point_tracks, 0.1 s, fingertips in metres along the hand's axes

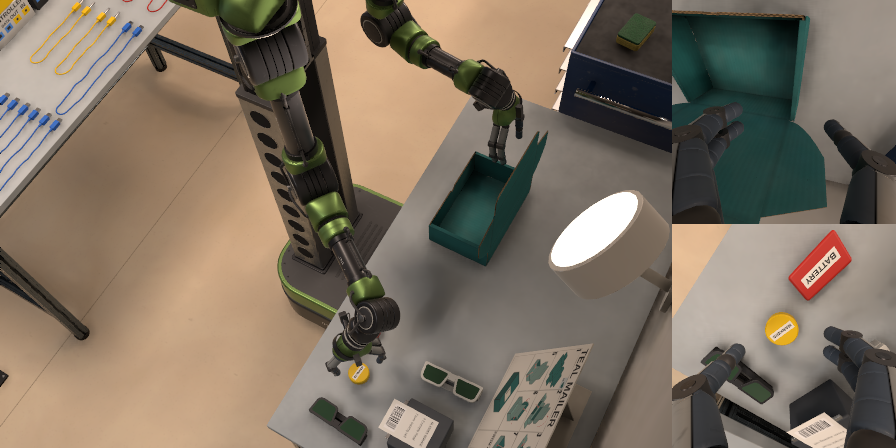R 50 330 1837, 13 49 86, 93 -36 7, 87, tips 0 -53 146, 12 51 147, -12 52 147. L 440 -198 1972, 20 72 66, 58 -63 51, 90, tips 0 54 146, 12 -53 146, -12 -53 147. Base. Camera 1832, -12 -49 -86
0: (350.7, 344.2, 1.734)
1: (335.2, 370.6, 1.833)
2: (377.2, 353.9, 1.841)
3 thumb: (0.000, -0.053, 0.146)
4 index: (0.012, 0.051, 0.147)
5 middle: (-0.012, 0.052, 0.147)
10: (505.4, 106.2, 1.892)
11: (518.1, 132.4, 2.000)
12: (497.7, 157.7, 1.944)
13 thumb: (0.000, 0.054, 0.146)
14 index: (0.012, -0.053, 0.146)
15 middle: (-0.012, -0.053, 0.147)
base: (0.000, 0.000, 0.000)

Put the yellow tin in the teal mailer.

0: (351.9, 350.5, 1.769)
1: (340.0, 374.7, 1.870)
2: (374.5, 360.9, 1.876)
3 thumb: (0.000, -0.041, 0.146)
4 index: (0.012, 0.040, 0.147)
5 middle: (-0.012, 0.040, 0.147)
10: (505.3, 106.2, 1.892)
11: (518.1, 132.4, 2.000)
12: (497.6, 157.8, 1.943)
13 thumb: (0.000, 0.055, 0.146)
15 middle: (-0.012, -0.054, 0.147)
